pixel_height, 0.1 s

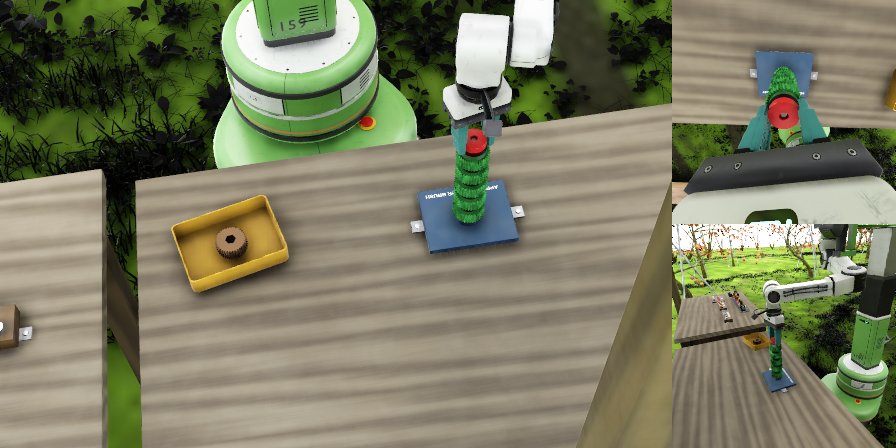R 142 1290 1024, 0 100 0, -94 0 -34, 40. Base. Camera 1522, -5 83 56, 100 6 0

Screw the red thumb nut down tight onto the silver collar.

R473138232500525500488 B500500500
